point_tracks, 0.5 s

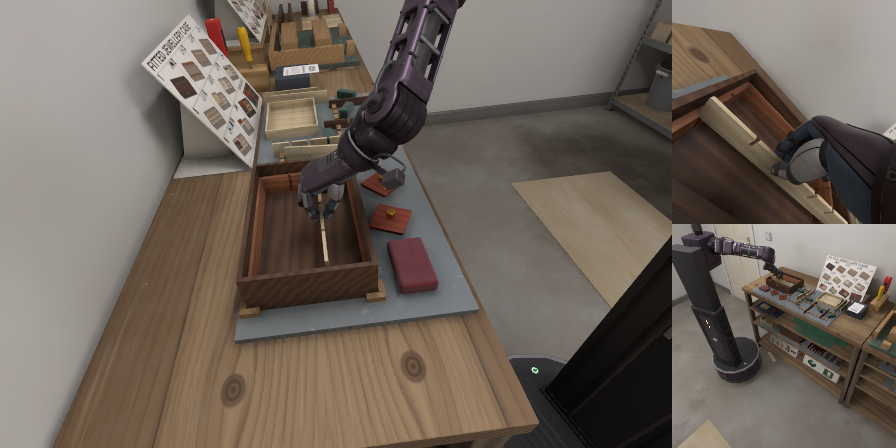R -24 -17 570, -3 66 75, -100 2 -6, 1, tips 12 33 105, 20 46 105, 6 47 105, -8 35 49, -18 34 45. Base. Camera 1319, -7 -73 -68
0: (320.6, 154.0, 0.480)
1: (327.1, 212.5, 0.571)
2: (314.1, 212.7, 0.570)
3: (0.012, 0.033, 0.105)
4: (0.020, 0.046, 0.105)
5: (0.006, 0.047, 0.105)
6: (-0.008, 0.035, 0.049)
7: (-0.018, 0.034, 0.045)
base: (0.000, 0.000, 0.000)

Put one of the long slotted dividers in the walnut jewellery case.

0: (323.3, 157.7, 0.482)
1: (327.5, 214.9, 0.574)
2: (315.5, 214.9, 0.573)
3: (0.013, 0.040, 0.103)
4: (0.019, 0.042, 0.104)
5: (0.005, 0.044, 0.104)
